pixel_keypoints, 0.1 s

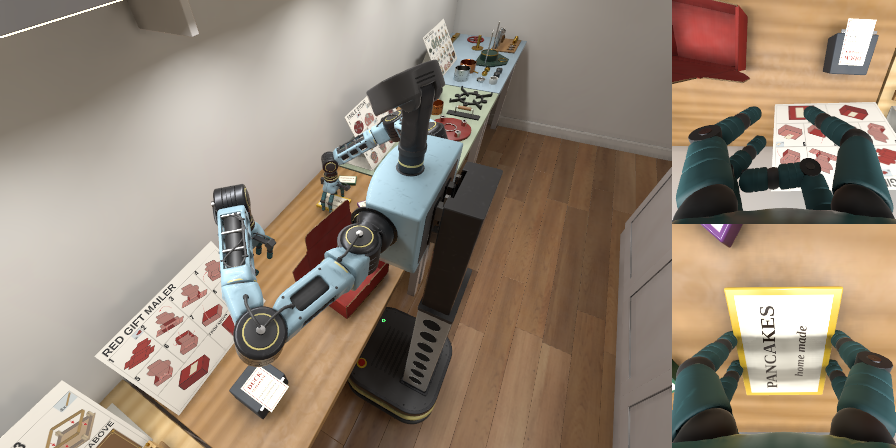R -12 -102 1526, 6 68 73, -49 65 -57, 93, tips 19 -54 131, 19 55 132, -19 55 132, -19 -55 132. L -214 99 901, 7 68 73, -51 65 -56, 43, tips 19 28 132, 19 -31 131, -19 -28 131, -19 -27 85. Base. Camera 1059, -7 -68 -73

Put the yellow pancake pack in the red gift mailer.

R493424479501445478490465483t500532499i500451495m500451495r500549495 L408509500i500500500m500500500r500500500 B500500500
